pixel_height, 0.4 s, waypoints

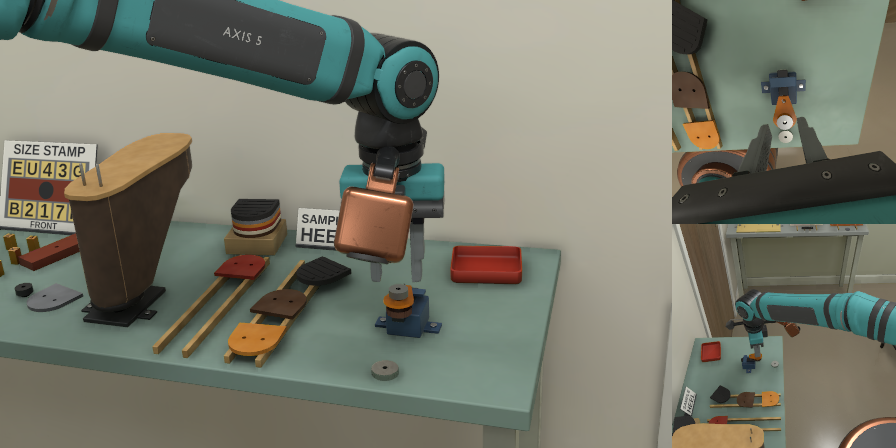R 40 436 863, 0 100 0, 99 0 -14, 35. Camera 534, -3 40 92, 100 7 0

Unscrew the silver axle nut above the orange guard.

R397284077500565501500
